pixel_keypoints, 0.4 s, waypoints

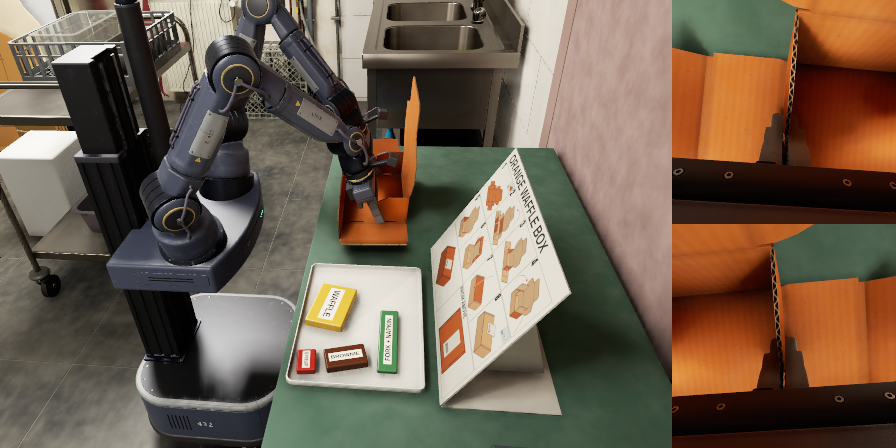R 107 -16 1284, 38 77 51, -6 57 -82, 2. L 117 -154 1479, 47 74 48, -6 57 -82, 2. Base. Camera 744, -4 -82 -57

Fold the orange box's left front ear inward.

R525430500542484502542494498 L522373505541425507541421503
